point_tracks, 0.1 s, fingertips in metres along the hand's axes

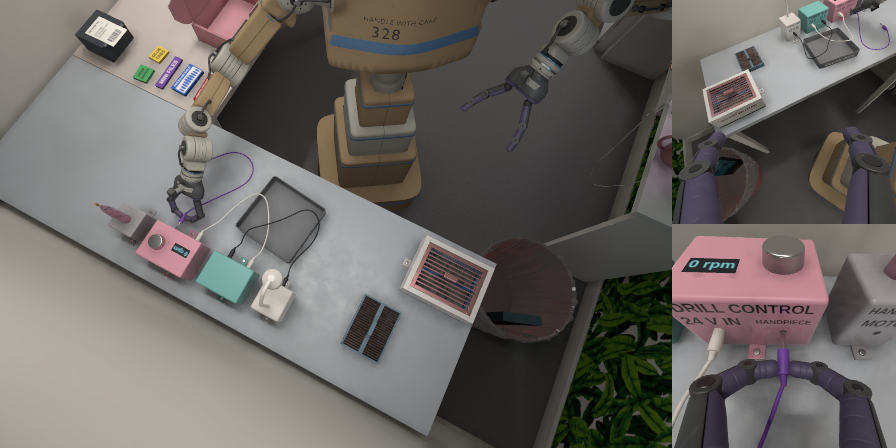R -458 -15 1083, -37 78 50, -87 -48 11, 7, tips 0 -13 130, 0 11 131. L 369 -237 874, -50 64 58, -62 -73 27, 126, tips 0 75 146, 0 -74 147. Base. Camera 1087, 2 -26 -97
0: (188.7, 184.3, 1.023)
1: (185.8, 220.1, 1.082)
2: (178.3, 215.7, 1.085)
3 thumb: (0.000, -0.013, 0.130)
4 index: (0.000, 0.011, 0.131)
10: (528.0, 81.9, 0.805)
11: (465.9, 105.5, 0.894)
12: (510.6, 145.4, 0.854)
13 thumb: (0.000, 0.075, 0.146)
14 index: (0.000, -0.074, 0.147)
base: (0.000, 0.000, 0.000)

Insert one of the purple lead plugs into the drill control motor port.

0: (187.5, 186.1, 1.022)
1: (183.6, 221.3, 1.081)
2: (178.1, 218.1, 1.083)
3 thumb: (0.000, -0.005, 0.124)
4 index: (0.000, 0.001, 0.126)
10: (528.1, 82.0, 0.805)
11: (466.0, 105.6, 0.894)
12: (510.6, 145.5, 0.854)
